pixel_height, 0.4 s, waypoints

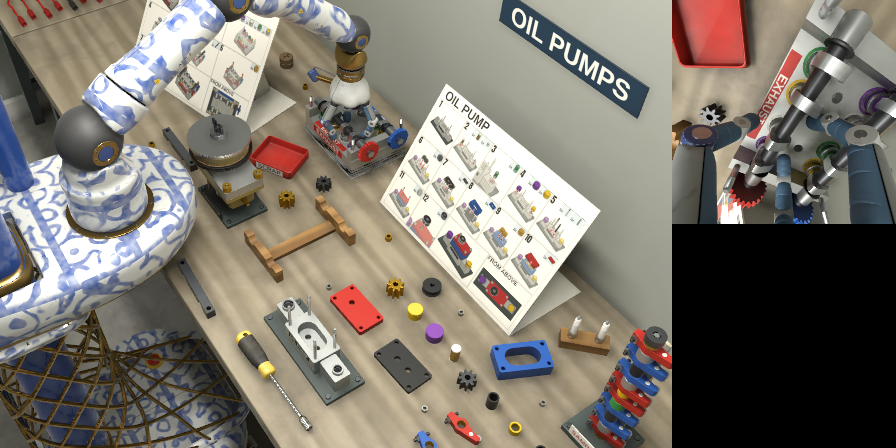R 34 1155 1325, -2 100 0, 84 1 54, 59, tips 0 -39 146, 32 18 146, -32 18 146. Base. Camera 1236, 0 74 67, 100 -1 0

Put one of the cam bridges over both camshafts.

R347127081500500500497t500503500i499500500m500500500 B500500500
